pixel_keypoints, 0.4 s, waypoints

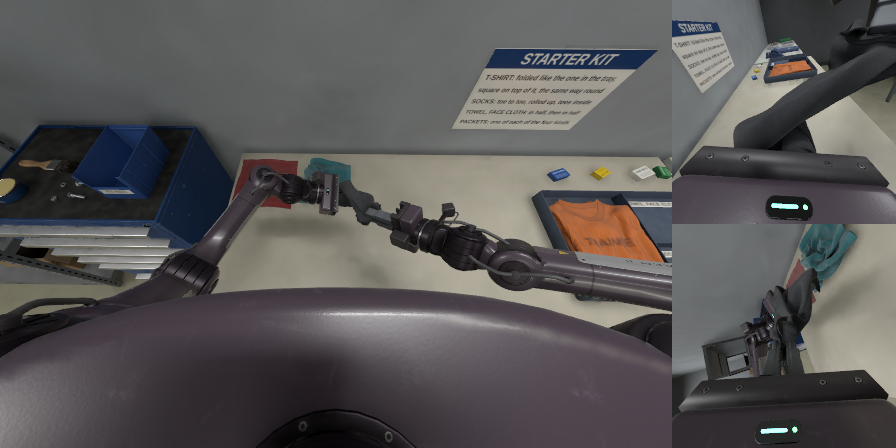R 88 -21 545, -72 -32 62, 32 64 70, 7. L 75 -75 669, 97 11 22, -5 97 -24, 4. Base. Head 0 63. Camera 814, 0 -45 -89

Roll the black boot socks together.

R578522535531494526533500518 L485453500524465501524458498 B500500500 E500500
